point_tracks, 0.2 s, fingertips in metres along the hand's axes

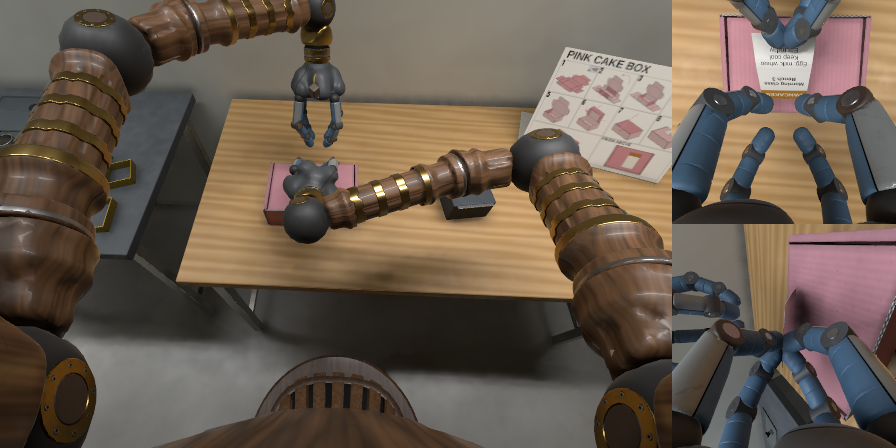R -48 -125 816, 1 -42 91, -71 63 30, 2, tips 0 -12 173, 10 -1 172, -1 10 172, -11 -2 173. L -45 -228 845, -1 80 60, -72 41 -56, 40, tips 0 30 179, 30 0 179, 0 -30 179, -29 0 179. Base. Camera 806, 0 -51 -86
0: (312.4, 188.8, 0.707)
1: (319.0, 170.5, 0.813)
2: (313.0, 176.4, 0.819)
3 thumb: (0.000, -0.012, 0.173)
4 index: (0.010, -0.001, 0.172)
5 middle: (-0.001, 0.010, 0.172)
6 ring: (-0.011, -0.002, 0.173)
10: (316.9, 87.8, 0.773)
11: (309.2, 139.1, 0.828)
12: (326.4, 133.1, 0.862)
13 thumb: (0.000, 0.030, 0.179)
14 index: (0.030, 0.000, 0.179)
15 middle: (0.000, -0.030, 0.179)
16 ring: (-0.029, 0.000, 0.179)
base: (0.000, 0.000, 0.000)

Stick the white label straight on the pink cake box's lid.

0: (312.9, 197.1, 0.723)
1: (319.0, 178.3, 0.829)
2: (313.6, 183.5, 0.835)
3 thumb: (0.000, -0.002, 0.167)
4 index: (-0.006, 0.000, 0.162)
5 middle: (0.000, -0.006, 0.162)
6 ring: (0.007, 0.000, 0.161)
10: (316.4, 102.9, 0.772)
11: (309.2, 150.9, 0.843)
12: (326.2, 142.4, 0.873)
16 ring: (-0.030, 0.000, 0.179)
